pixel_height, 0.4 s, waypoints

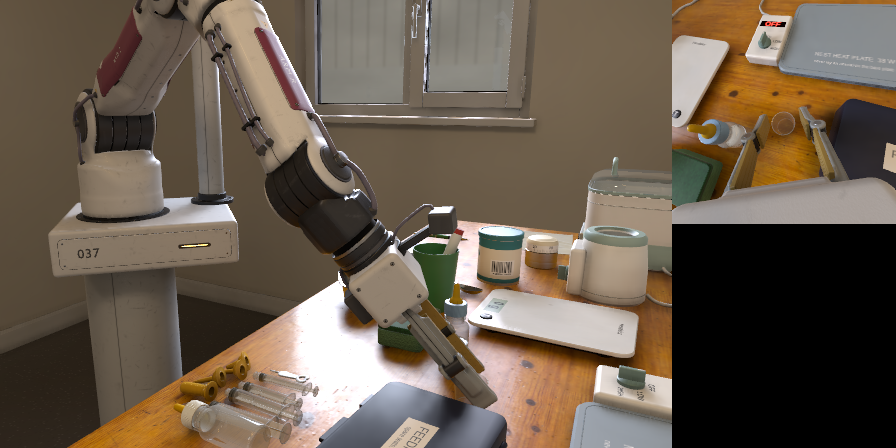R 150 296 533, 64 77 -3, -6 1 -100, 52. Camera 333, 0 23 97, 100 0 0

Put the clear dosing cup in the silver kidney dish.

R471375037500500500482
